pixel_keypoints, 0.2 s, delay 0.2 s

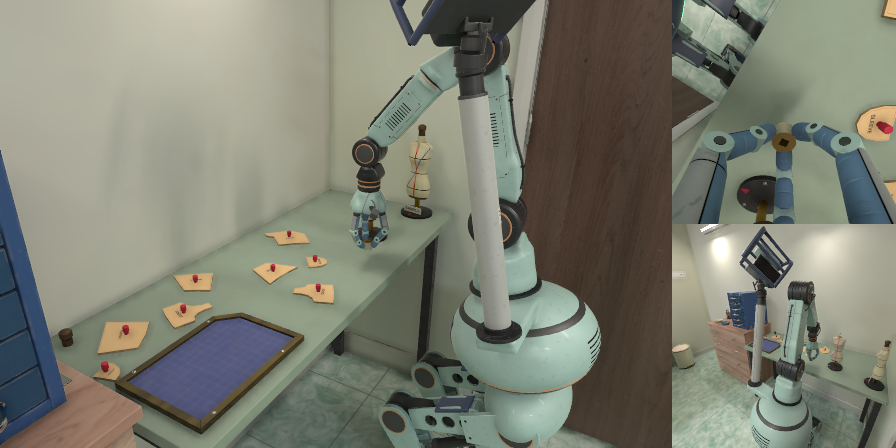R 85 47 1348, 0 92 39, -92 -16 37, 19, tips 0 -18 147, 15 9 147, -15 9 147. Base. Camera 631, 0 -92 -39

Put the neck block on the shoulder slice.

R521401505525466507516465503t500508496i489494494m511494494 B500500500
